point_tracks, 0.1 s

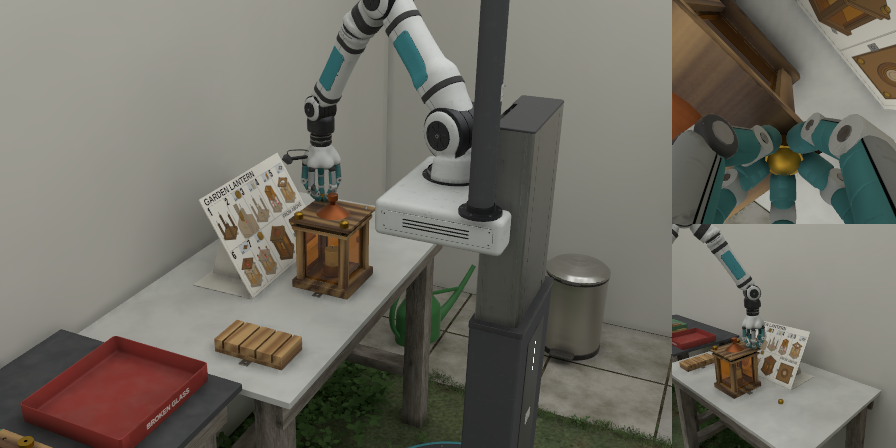R -39 -82 2280, 1 92 40, 55 -34 76, 18, tips 0 -17 146, 17 -6 146, 10 14 146, -11 14 146, -17 -5 146. Base. Camera 1073, -1 -91 -41
0: (320.2, 153.0, 2.231)
1: (317.1, 195.8, 2.265)
2: (324.7, 191.6, 2.294)
3: (0.000, -0.017, 0.146)
4: (0.017, -0.006, 0.146)
5: (0.010, 0.014, 0.146)
6: (-0.011, 0.014, 0.146)
7: (-0.017, -0.005, 0.146)
base: (0.000, 0.000, 0.000)

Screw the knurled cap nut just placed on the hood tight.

0: (320.3, 152.5, 2.231)
1: (317.3, 194.1, 2.274)
2: (324.5, 192.5, 2.285)
3: (0.000, -0.006, 0.140)
4: (0.003, 0.001, 0.137)
5: (0.000, 0.001, 0.137)
6: (-0.002, 0.002, 0.139)
7: (-0.001, -0.002, 0.138)
